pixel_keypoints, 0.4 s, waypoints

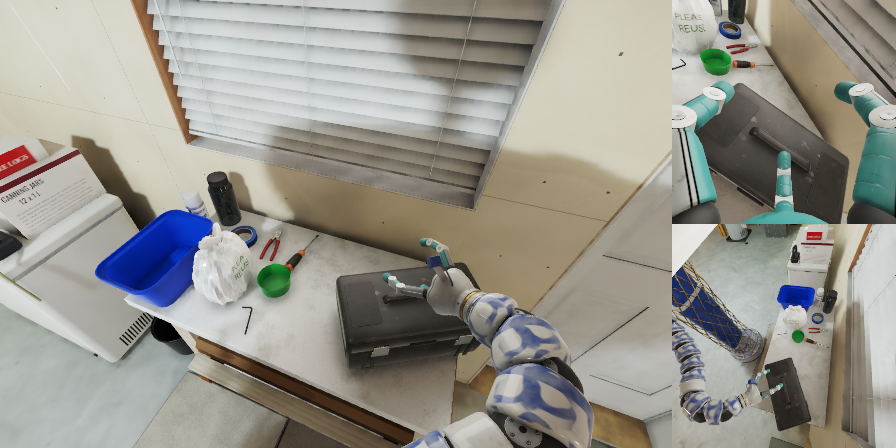R 170 102 638, -39 -24 89, 92 -19 35, 112, tips 0 -64 147, 55 32 147, -55 32 147. Camera 864, 0 -73 -69

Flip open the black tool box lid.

R628719502571648524623668503t500500500i500500500m500500500
